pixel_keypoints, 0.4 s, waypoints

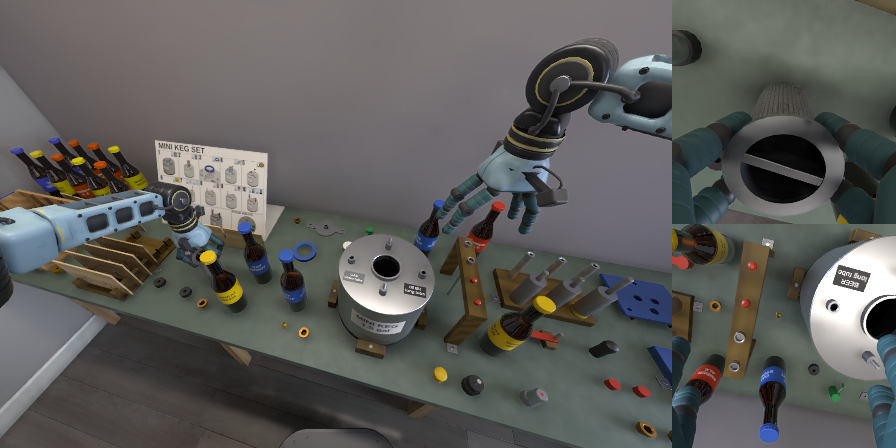R 259 -7 420, 0 71 71, -100 0 0, 112, tips 19 -66 131, 19 66 131, -19 66 131, -19 -66 131. L -372 98 685, 1 71 71, 100 -5 4, 37, tips 19 26 131, 19 -27 131, -19 -28 131, -19 27 131. Base. Head 0 45. Camera 1368, 0 -70 -71

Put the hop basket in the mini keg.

R682401499681493500608492499i500500500m500500500r500500500 L350499480376544482361544483t500495499i500510498m500509498r500491498 B500500500
